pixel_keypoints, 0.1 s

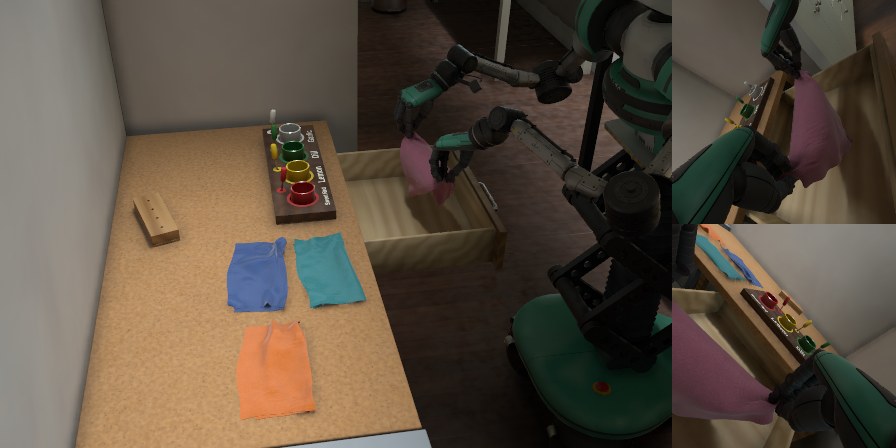R 183 -235 1950, -24 82 51, -87 5 -49, 0, tips 13 44 123, 26 48 125, 3 49 125, -13 47 121, -28 49 110. L 255 -110 1769, -21 83 51, 70 49 -52, 0, tips 16 -42 122, 21 -56 125, 4 -53 125, -12 -49 121, -27 -51 109. Base. Camera 1763, -1 -83 -56

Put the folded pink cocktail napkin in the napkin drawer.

R581306505571371505564371505t505517493i494489495m501495497r500500500l500500500 L618368505608440505601434505t502487495i500511496m501503499r500500500l500500500
